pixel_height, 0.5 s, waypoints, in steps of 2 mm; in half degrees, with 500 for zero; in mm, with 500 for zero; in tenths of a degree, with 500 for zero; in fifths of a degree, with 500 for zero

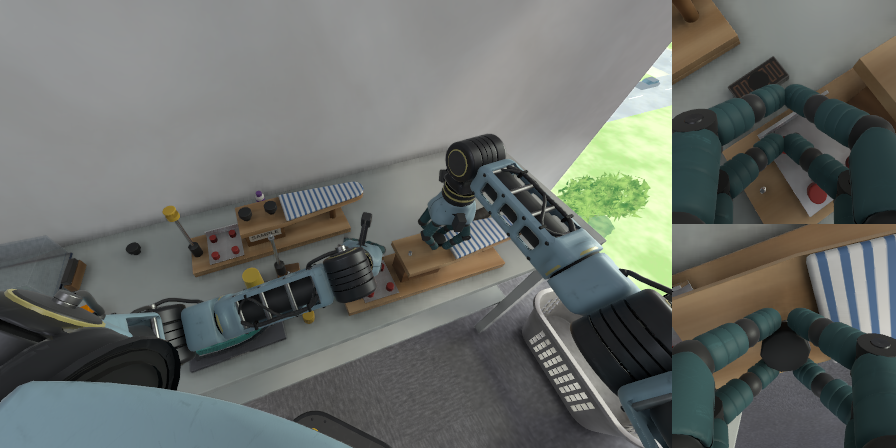R 225 529 376, 0 100 -1, 100 0 1, 3, tips 19 -9 130, 19 10 131, -19 14 129, -19 -11 130. L 62 555 357, 19 74 65, 96 0 -27, 0, tips 19 7 130, 19 -6 130, -19 -7 130, -19 6 130. Base. Head 23 52. Camera 1469, 0 79 62, 100 0 0

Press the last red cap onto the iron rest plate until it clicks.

R437239465500500500497t500503498i500491496m500496498r500507497 L363251457500500500500t500498499i500504498m500504499r500497498 B500500500
